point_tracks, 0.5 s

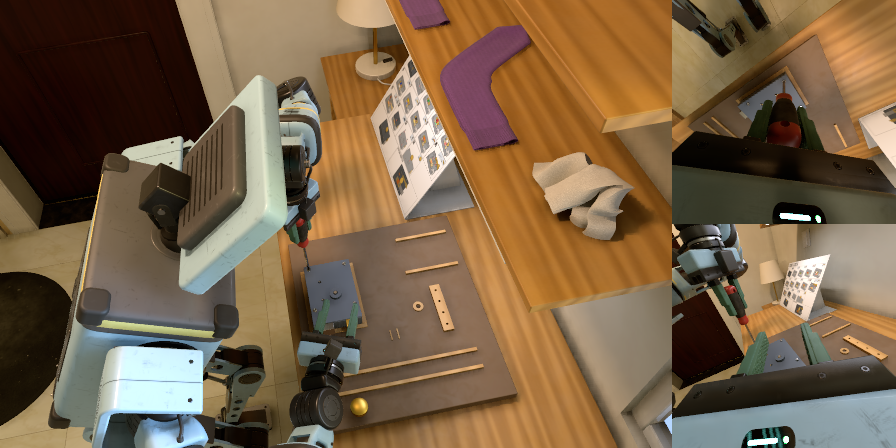R 8 167 1084, 20 -74 65, 98 11 -18, 46. L -77 15 1201, 9 62 78, 58 -67 47, 33. Base. Camera 1152, -7 -63 -78
0: (326.3, 363.2, 1.006)
1: (322.8, 305.7, 1.090)
2: (355.9, 310.4, 1.078)
10: (291.3, 193.6, 1.108)
11: (306.8, 222.0, 1.214)
12: (291.9, 238.4, 1.189)
base: (0.000, 0.000, 0.000)

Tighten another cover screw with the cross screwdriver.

0: (326.5, 363.1, 1.007)
1: (323.0, 305.6, 1.090)
2: (356.1, 310.3, 1.078)
10: (291.5, 192.1, 1.105)
11: (307.8, 225.3, 1.203)
12: (291.0, 232.7, 1.194)
